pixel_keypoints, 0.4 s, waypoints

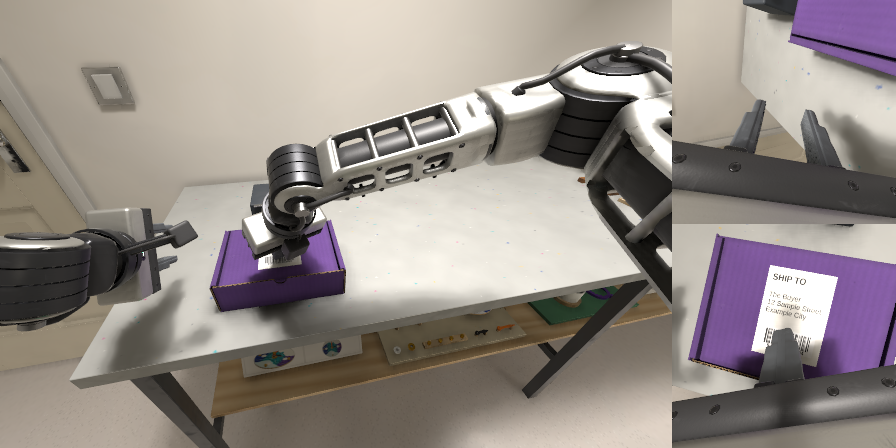R -103 49 456, -29 47 84, 82 -33 47, 0. L -276 33 414, -15 -4 99, 9 99 6, 40. Base. Head -11 36. Camera 388, 0 -81 -58

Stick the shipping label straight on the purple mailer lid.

R451495505437545504447539504 L278548500 B500500500 E500500
